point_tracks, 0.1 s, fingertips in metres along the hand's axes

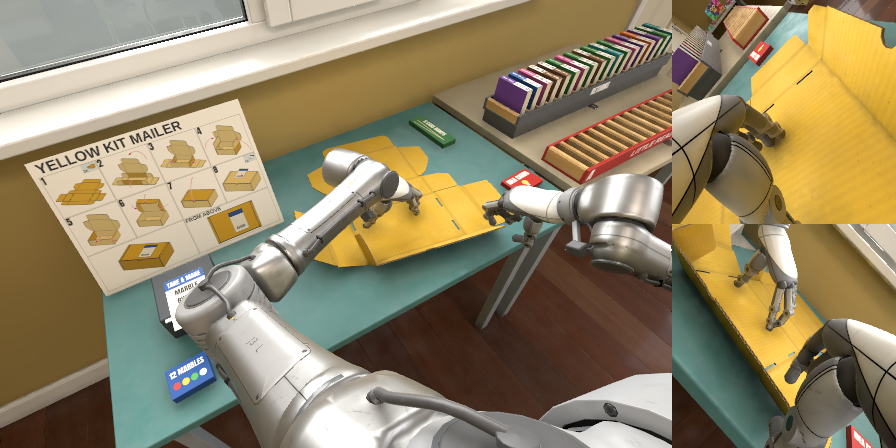R 349 15 741, 1 51 86, -68 -62 38, 24, tips 15 22 122, 17 78 124, 7 47 80, -11 44 71. L 136 -16 854, 5 54 84, -92 35 -18, 104, tips 8 13 132, 25 -112 135, 7 -111 134, -11 -113 131. Base. Camera 649, -7 -66 -75
0: (528.6, 197.4, 0.637)
1: (511.1, 236.9, 0.733)
2: (493.1, 223.6, 0.749)
3 thumb: (0.015, 0.022, 0.122)
4 index: (0.017, 0.078, 0.124)
5 middle: (0.007, 0.047, 0.080)
6 ring: (-0.011, 0.044, 0.071)
10: (396.3, 184.9, 0.753)
11: (368.2, 225.4, 0.843)
12: (413.9, 207.5, 0.865)
13 thumb: (0.008, 0.013, 0.132)
14 index: (0.025, -0.112, 0.135)
15 middle: (0.007, -0.111, 0.134)
16 ring: (-0.011, -0.113, 0.131)
base: (0.000, 0.000, 0.000)

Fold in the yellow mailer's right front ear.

0: (525.8, 197.3, 0.643)
1: (509.2, 236.6, 0.738)
2: (491.0, 223.3, 0.755)
4 index: (0.016, 0.079, 0.124)
5 middle: (0.006, 0.046, 0.080)
6 ring: (-0.011, 0.044, 0.072)
10: (394.6, 190.1, 0.766)
11: (367.0, 230.1, 0.854)
12: (412.1, 212.6, 0.877)
13 thumb: (0.009, 0.009, 0.133)
14 index: (0.025, -0.113, 0.135)
15 middle: (0.007, -0.115, 0.136)
